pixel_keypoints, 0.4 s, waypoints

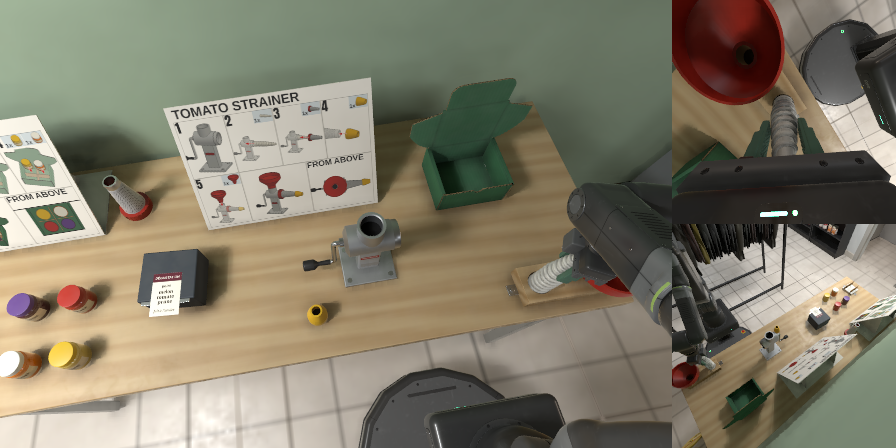R 436 80 724, 3 43 90, -34 85 -40, 38. Base. Camera 844, -3 -42 -90

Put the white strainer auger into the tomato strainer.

R801457363749523356749537369 B500500500
